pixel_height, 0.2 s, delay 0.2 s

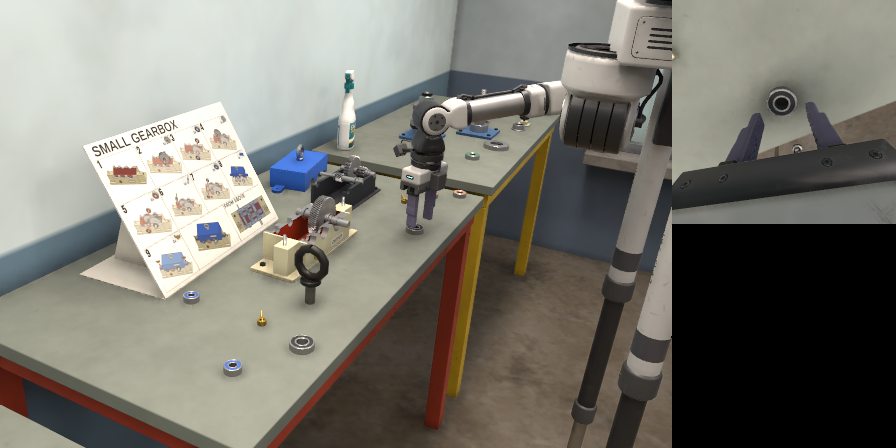R 212 532 1296, 0 100 0, 66 0 75, 54. Base. Camera 569, 2 40 92, 100 -5 0

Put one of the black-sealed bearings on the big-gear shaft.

R418220030 B500500500
